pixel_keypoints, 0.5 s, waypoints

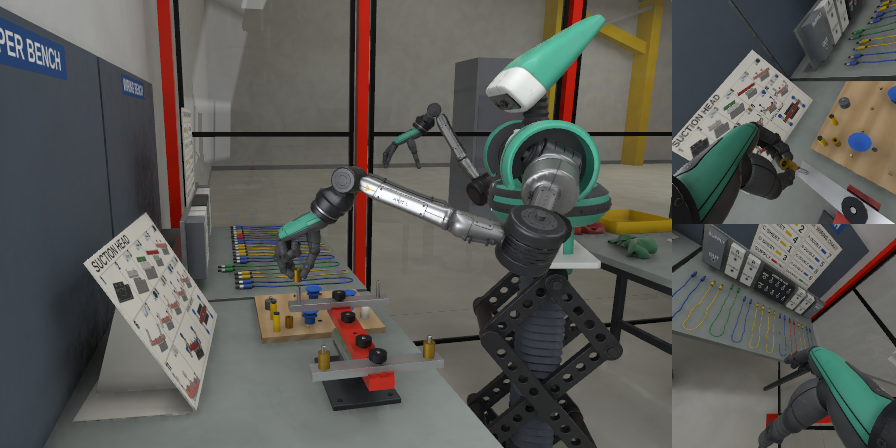R 239 -212 1810, -1 98 21, -98 -4 17, 96, tips 15 -12 123, 21 106 124, 4 106 125, -13 107 122, -28 104 102. L -76 96 1011, -3 98 21, 95 9 -29, 9, tips 15 -36 123, 24 -60 125, 6 -59 125, -10 -42 56, -22 -42 51. Base. Camera 463, 1 -98 -20

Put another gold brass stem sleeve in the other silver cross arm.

R566361500t500500500 L464484501467572504458570502t501489496i499507498m500505498r500500500l501501501 B500500500
